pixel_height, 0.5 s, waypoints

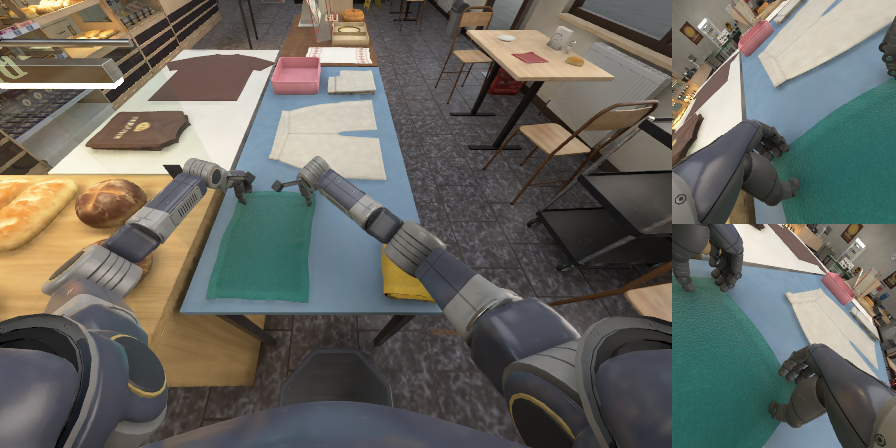R -104 598 542, 0 100 1, -34 -1 94, 40, tips 15 20 125, 21 74 126, 4 74 125, -13 75 121, -27 77 109. L -324 598 554, 0 100 0, -1 0 -100, 40, tips 15 -19 124, 21 -74 125, 4 -74 125, -13 -75 121, -27 -77 109. Base. Head 0 54. Camera 615, 0 81 58, 100 0 0

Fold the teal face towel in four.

R306198012499500500488t500506500i500494500m500494501r500496500l500496500 L246196013499500500486t500493500i500508501m500506500r500505500l500504500 B500500500
